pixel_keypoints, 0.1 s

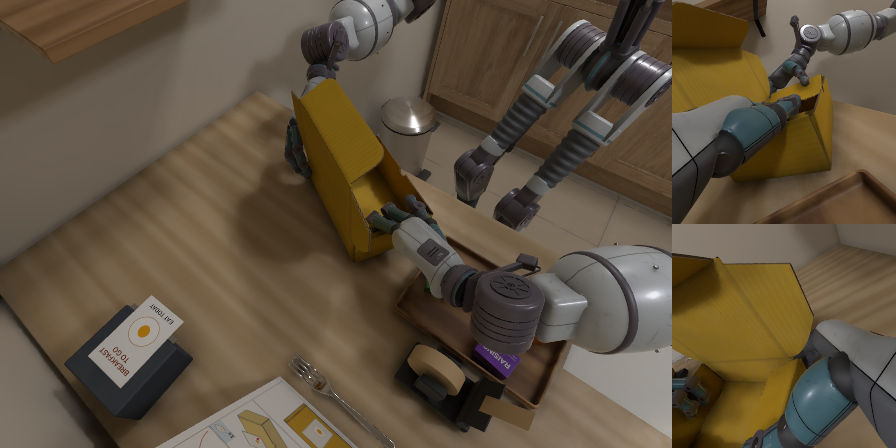R -12 -147 746, 49 87 7, -86 50 -13, 107, tips 38 -7 152, 29 120 155, 6 121 155. L 122 43 678, -20 12 97, 66 75 4, 0, tips 83 -115 103, 33 -96 128, 6 -98 137. Base. Camera 1381, 0 -55 -84

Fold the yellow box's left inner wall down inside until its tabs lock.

R465326509515381511470418509t484505501i500499500m500498500 L586521511563535509556524509t494504508i500499500m501508497 B500500500
